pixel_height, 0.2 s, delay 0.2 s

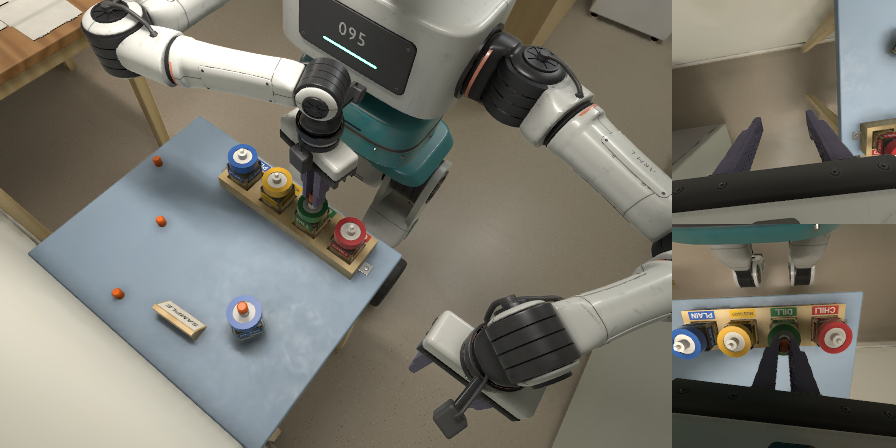R 18 662 406, 0 100 0, 68 0 -74, 15. L 203 621 81, 0 100 0, -80 0 60, 68. Base. Camera 800, 8 88 46, 100 -9 0

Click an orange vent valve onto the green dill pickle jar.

R313197127500500500485 B500500500
